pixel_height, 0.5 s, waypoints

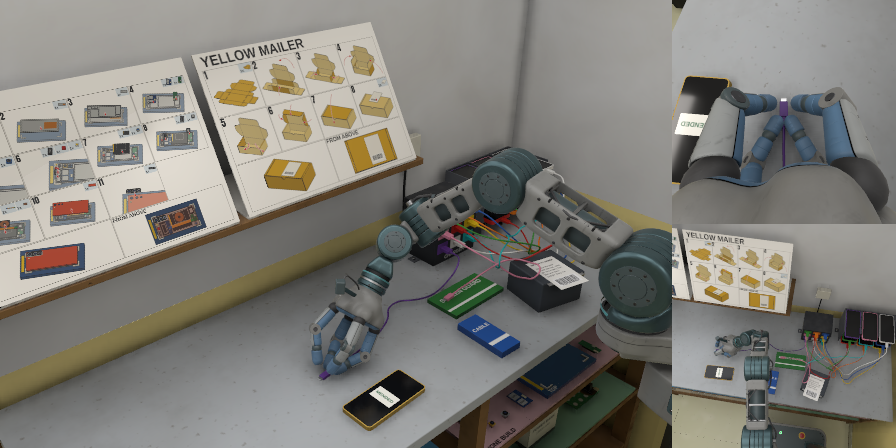R -21 833 994, -48 70 -52, -18 50 85, 21, tips 0 -26 157, 26 0 157, 0 14 156, -14 0 156. Base. Camera 854, -1 47 88, 100 1 0

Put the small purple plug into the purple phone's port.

R330365017500500500481t500500500i500500500m500483493r517500493 B500500500
